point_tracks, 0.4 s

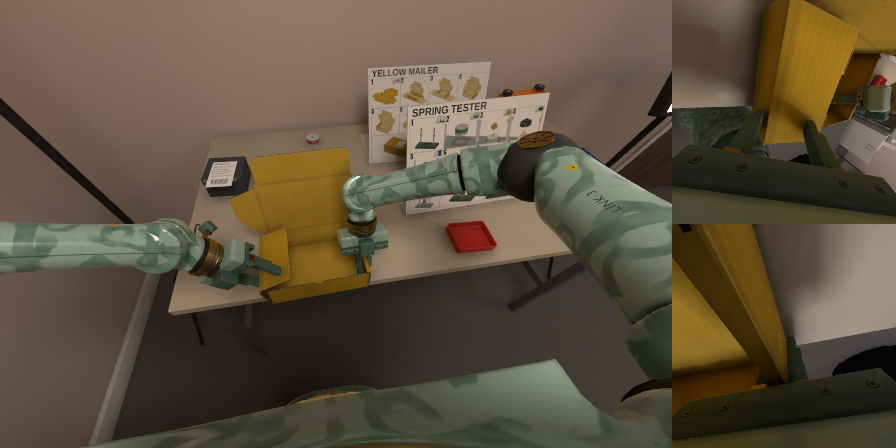R 70 118 621, 8 86 50, 98 -16 11, 9. L -156 115 540, 59 39 71, 79 -48 -39, 54. Base. Head -9 53. Camera 585, 0 -61 -80
0: (361.0, 229.0, 0.561)
1: (357.0, 270.3, 0.619)
2: (368.0, 268.2, 0.622)
10: (213.6, 259.3, 0.455)
11: (276.1, 268.0, 0.526)
12: (253.6, 281.3, 0.555)
base: (0.000, 0.000, 0.000)
head: (-0.150, 0.921)

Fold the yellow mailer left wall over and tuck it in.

0: (360.2, 231.1, 0.570)
1: (359.5, 272.8, 0.622)
2: (367.1, 271.2, 0.625)
10: (221.3, 251.7, 0.456)
11: (280.4, 263.0, 0.533)
12: (256.2, 275.8, 0.557)
